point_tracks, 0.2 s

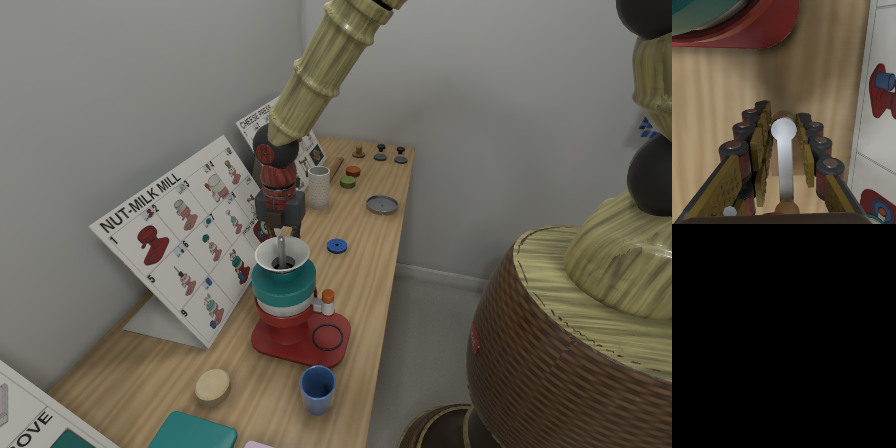R -115 87 756, -3 82 57, -98 -13 13, 22. Base. Camera 574, 3 -82 -57
0: (280.8, 217.5, 0.687)
1: (293.1, 262.5, 0.753)
2: (275.4, 259.9, 0.759)
base: (0.000, 0.000, 0.000)

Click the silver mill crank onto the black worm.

0: (280.9, 195.6, 0.652)
1: (291.2, 244.5, 0.718)
2: (278.0, 242.6, 0.723)
